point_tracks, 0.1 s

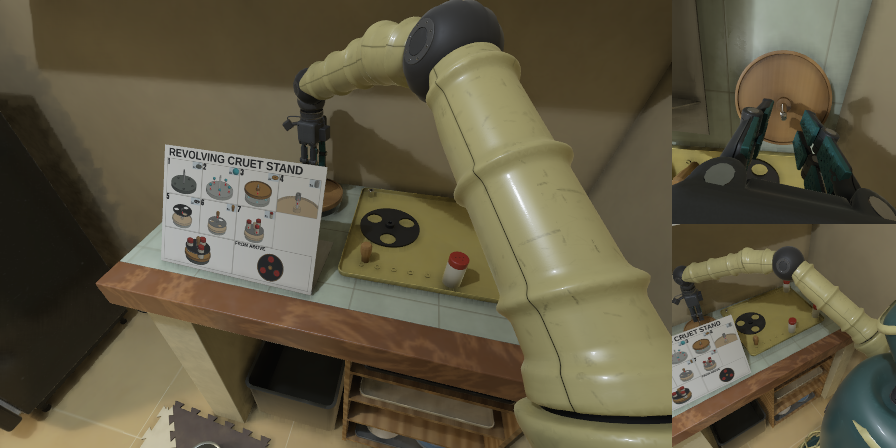R -67 -177 935, 0 77 64, 42 -58 70, 38. Base. Camera 596, 0 -77 -64
0: (311.5, 126.9, 0.858)
1: (308.6, 169.3, 0.915)
2: (317.6, 160.8, 0.955)
base: (0.000, 0.000, 0.000)

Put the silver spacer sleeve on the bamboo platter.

0: (323.2, 119.3, 0.850)
1: (320.3, 162.2, 0.908)
2: (327.7, 154.7, 0.945)
